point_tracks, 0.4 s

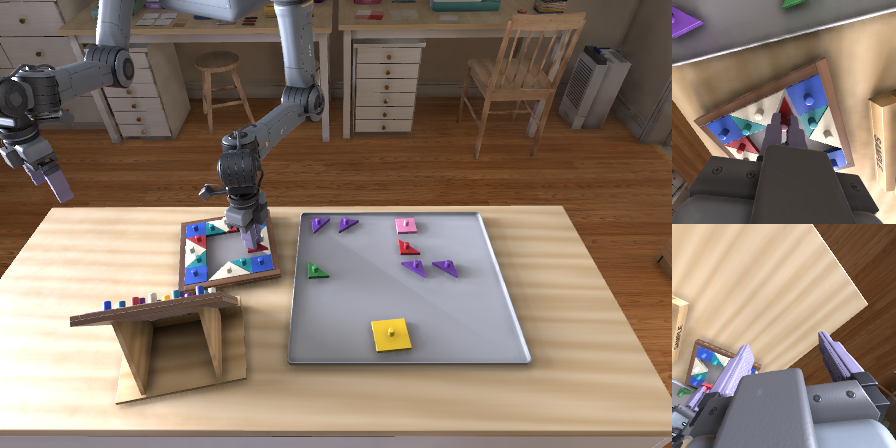R -616 -82 935, 1 73 69, -81 -40 44, 94. L -197 38 1020, 1 72 69, -39 64 -66, 12. Camera 788, -1 -72 -69
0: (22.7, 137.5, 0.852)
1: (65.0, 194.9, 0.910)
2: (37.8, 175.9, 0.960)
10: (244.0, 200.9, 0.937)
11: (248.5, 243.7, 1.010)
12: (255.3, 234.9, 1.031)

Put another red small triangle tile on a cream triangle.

0: (22.7, 137.4, 0.852)
1: (64.9, 194.9, 0.910)
2: (37.8, 175.9, 0.960)
10: (246.5, 207.3, 0.949)
11: (252.0, 247.6, 1.025)
12: (256.2, 242.0, 1.039)
